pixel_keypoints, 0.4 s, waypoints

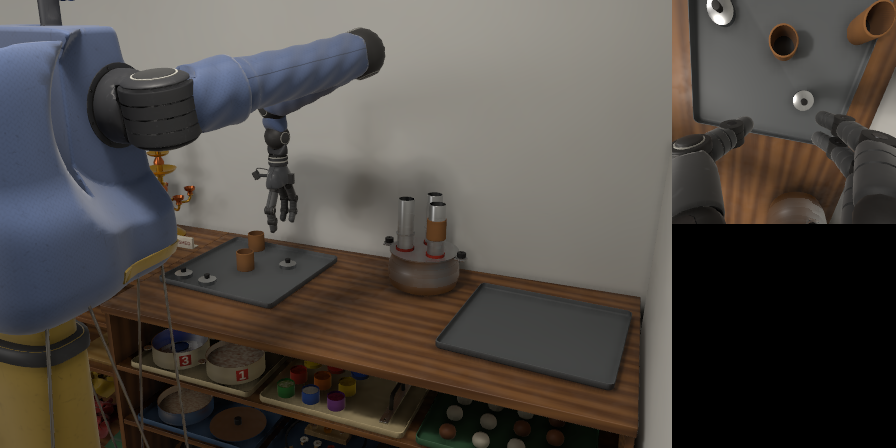R -172 -11 2023, 1 95 32, 34 -31 89, 80, tips 0 -52 177, 15 50 178, -15 50 178. Base. Camera 823, -1 -95 -32

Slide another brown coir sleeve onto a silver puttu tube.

R407472530402534529414517530t500499500i500500500m500500500 B500500500
